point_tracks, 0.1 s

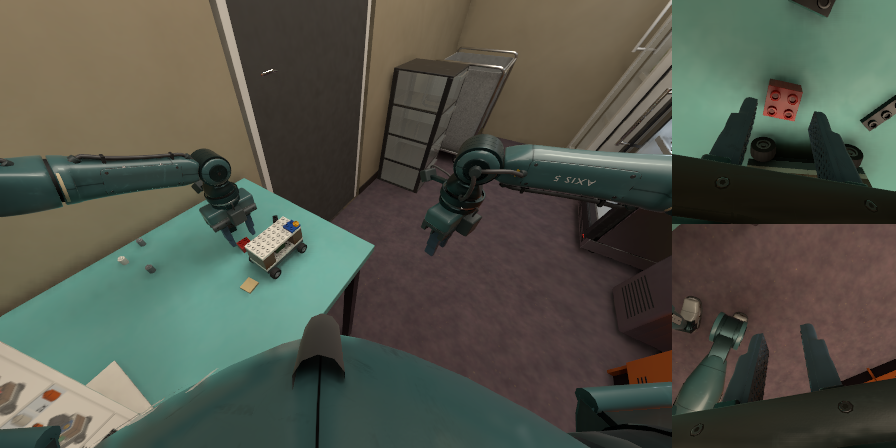R 222 47 495, 1 70 71, 80 -43 42, 30. L -252 31 600, 1 70 72, 68 -53 51, 46. Base. Head -3 46. Camera 500, 0 -70 -72
0: (455.8, 202.6, 0.409)
1: (428.3, 249.6, 0.485)
2: (442.1, 238.9, 0.505)
10: (224.9, 200.2, 0.514)
11: (251.7, 228.0, 0.617)
12: (229.6, 241.7, 0.583)
base: (0.000, 0.000, 0.000)
head: (-0.053, 0.798)

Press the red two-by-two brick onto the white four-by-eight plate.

0: (455.7, 202.6, 0.409)
1: (428.2, 249.6, 0.485)
2: (442.0, 238.9, 0.505)
10: (226.8, 206.3, 0.525)
11: (252.8, 232.6, 0.628)
12: (231.1, 246.4, 0.594)
